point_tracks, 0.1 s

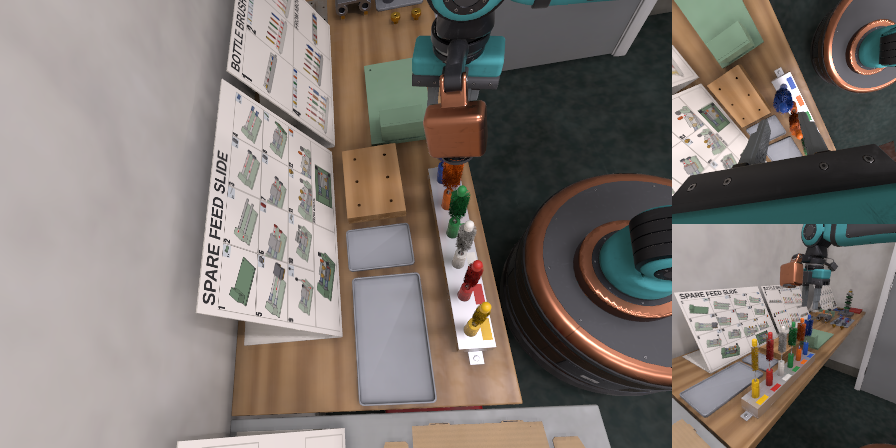R 177 -173 599, 18 43 89, 96 13 -25, 40. Camera 731, -18 -43 -89
0: (457.4, 46.4, 0.492)
1: (429.5, 109.9, 0.606)
2: (469.7, 112.0, 0.591)

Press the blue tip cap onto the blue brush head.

0: (457.1, 48.2, 0.460)
1: (427.8, 114.8, 0.574)
2: (470.2, 117.1, 0.559)
